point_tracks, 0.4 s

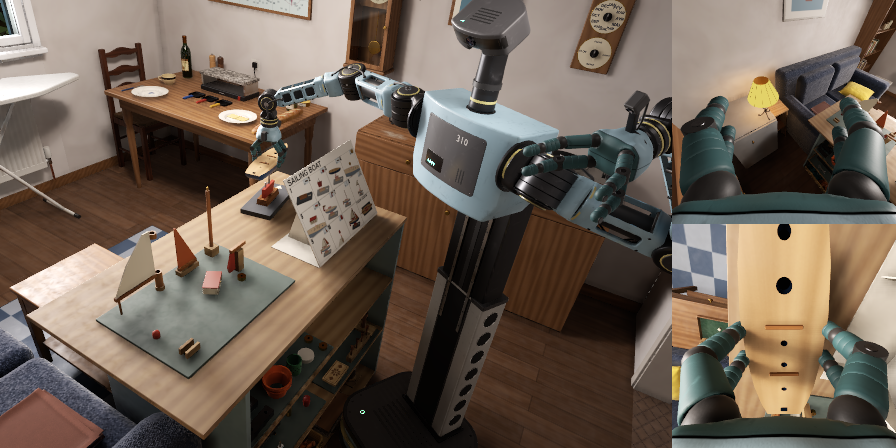R -245 -235 1710, -9 84 54, 95 23 -21, 72, tips 19 -44 131, 19 44 131, -19 46 131, -19 -46 131. L 324 -61 664, -89 42 -18, -40 -54 74, 112, tips 19 66 131, 19 -66 131, -19 -66 131, -19 66 131. Base. Camera 924, 8 -84 -54
0: (268.1, 127.6, 1.645)
1: (256.4, 156.2, 1.720)
2: (279.5, 161.2, 1.701)
3: (0.019, -0.044, 0.131)
4: (0.019, 0.044, 0.131)
5: (-0.019, 0.046, 0.131)
6: (-0.019, -0.046, 0.131)
10: (628.6, 147.3, 0.686)
11: (530.0, 159.5, 0.713)
12: (601.2, 203.5, 0.616)
13: (0.019, 0.066, 0.131)
14: (0.019, -0.066, 0.131)
15: (-0.019, -0.066, 0.131)
16: (-0.019, 0.066, 0.131)
base: (0.000, 0.000, 0.000)

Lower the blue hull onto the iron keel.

0: (268.3, 129.9, 1.649)
1: (258.5, 158.8, 1.721)
2: (277.8, 163.0, 1.705)
3: (0.019, -0.029, 0.130)
4: (0.020, 0.020, 0.128)
5: (-0.018, 0.021, 0.129)
6: (-0.018, -0.022, 0.129)
10: (629.0, 147.5, 0.686)
11: (530.3, 159.6, 0.712)
12: (601.5, 203.9, 0.615)
